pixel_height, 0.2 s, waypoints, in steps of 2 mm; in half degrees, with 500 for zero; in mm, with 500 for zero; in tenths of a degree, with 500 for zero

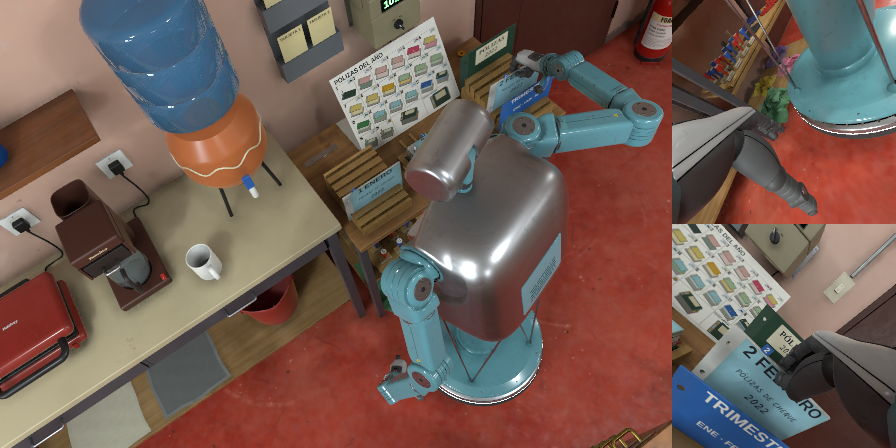R 347 1420 1270, -17 95 26, -52 -31 80, 0, tips 18 52 118, 21 65 127, 4 64 128. L -107 1921 434, -1 99 -14, -7 -14 -99, 96, tips 15 12 123, 21 -106 124, 4 -106 125. Base. Camera 2327, -15 87 48, 99 17 0

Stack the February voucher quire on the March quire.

R518065472500500500500t503515491i500493498m500493497 L401379203500500499500t500500500 B500500500
